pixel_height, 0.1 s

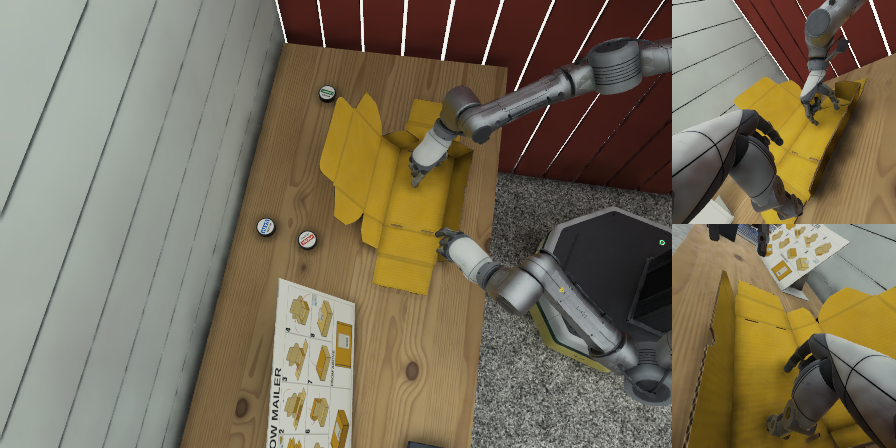R 151 1364 616, 1 100 0, -75 0 -66, 46, tips 12 8 133, 16 94 135, 7 47 80, -11 43 71. L 189 1271 373, -22 94 25, 62 33 -71, 56, tips 11 -1 134, 16 -100 135, 7 -47 80, -11 -43 71. Base. Camera 1388, -7 94 33, 100 7 0

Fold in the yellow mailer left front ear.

R426175013500500500501t500500500i500500500m500500500r500500500 L452249117500500500501t500500500m500500500r500500500 B500500500
